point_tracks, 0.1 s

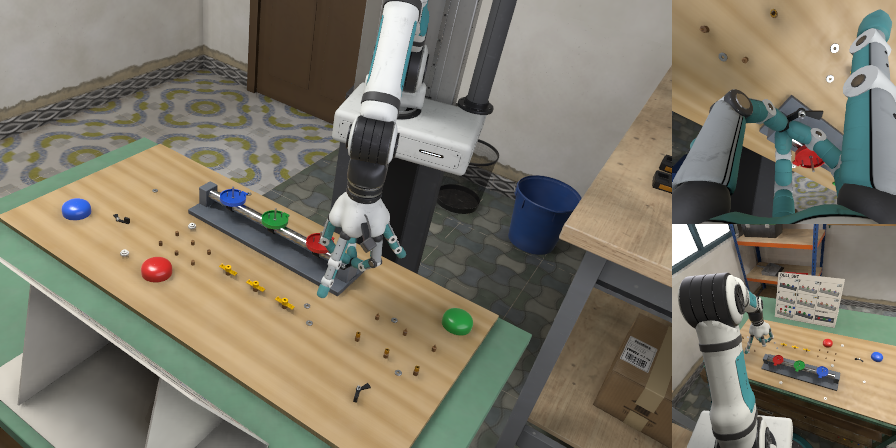R 29 71 1104, -12 81 58, -65 -50 57, 4, tips 0 -9 133, 97 -31 142, 7 8 133, -7 8 133, -97 -31 142. Base. Camera 812, 12 -80 -58
0: (360.1, 207.8, 1.034)
1: (355.4, 265.5, 1.097)
2: (346.5, 258.4, 1.111)
3: (0.000, -0.009, 0.133)
4: (0.097, -0.031, 0.142)
5: (0.007, 0.008, 0.133)
6: (-0.007, 0.008, 0.133)
7: (-0.097, -0.031, 0.142)
base: (0.000, 0.000, 0.000)

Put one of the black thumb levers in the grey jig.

0: (351.0, 187.3, 1.084)
1: (346.3, 242.5, 1.149)
2: (338.4, 237.5, 1.159)
3: (0.000, -0.006, 0.131)
4: (0.101, -0.033, 0.139)
5: (0.004, 0.006, 0.131)
6: (-0.004, 0.006, 0.131)
7: (-0.101, -0.033, 0.139)
